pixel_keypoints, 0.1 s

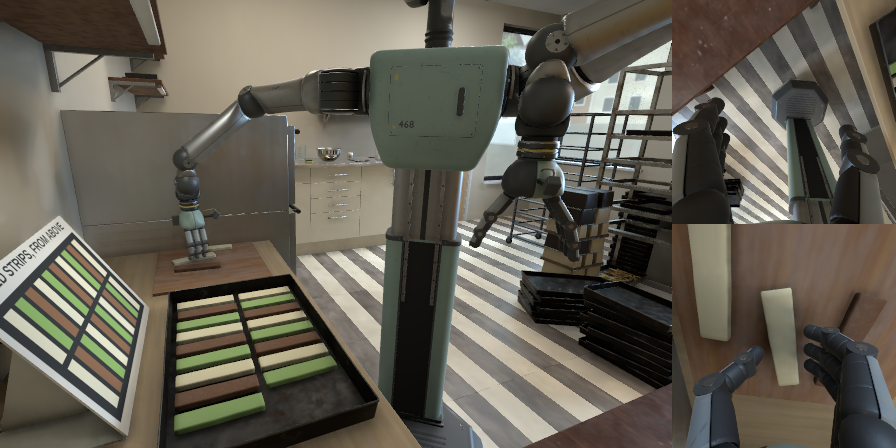R -485 92 1214, -1 96 28, 61 23 -76, 46, tips 0 -33 145, 23 31 147, 0 31 146, -23 31 146. L 326 34 620, -1 96 27, -96 -9 25, 126, tips 0 76 145, 23 -74 147, 0 -74 147, -23 -74 147. Base. Camera 472, 2 -96 -27

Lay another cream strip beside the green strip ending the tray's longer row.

R355489500355536503362545497t500501500i500499500m500500500r500500500 L695425500 B500500500
